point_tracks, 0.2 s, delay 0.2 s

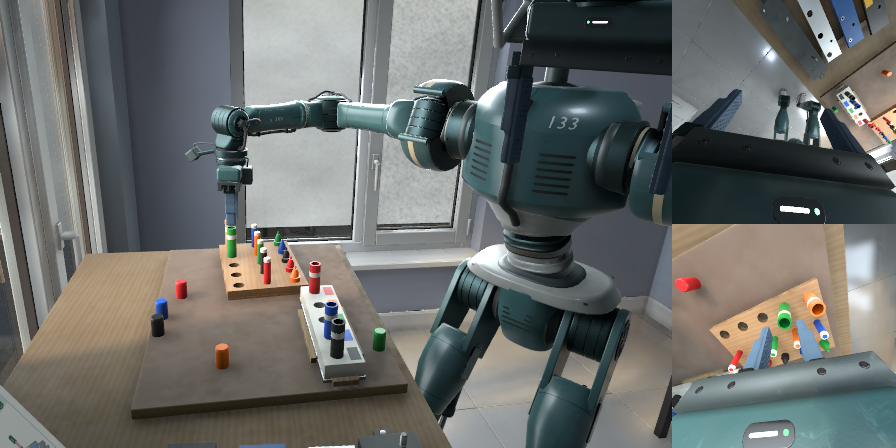R -230 -17 1137, -5 94 33, -8 -34 94, 35. L 202 -51 425, -5 94 33, -71 -26 65, 110. Base. Camera 509, 4 -94 -34
0: (230.2, 162.1, 1.097)
1: (229.7, 219.4, 1.111)
2: (232.5, 211.4, 1.162)
10: (612.1, 3.8, 0.385)
11: (506.3, 147.8, 0.467)
12: (668.5, 177.5, 0.383)
base: (0.000, 0.000, 0.000)

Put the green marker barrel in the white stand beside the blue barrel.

0: (229.9, 166.2, 1.101)
1: (229.2, 223.2, 1.116)
2: (232.1, 215.0, 1.167)
10: (612.2, 4.2, 0.385)
11: (506.3, 148.2, 0.467)
12: (668.7, 178.0, 0.383)
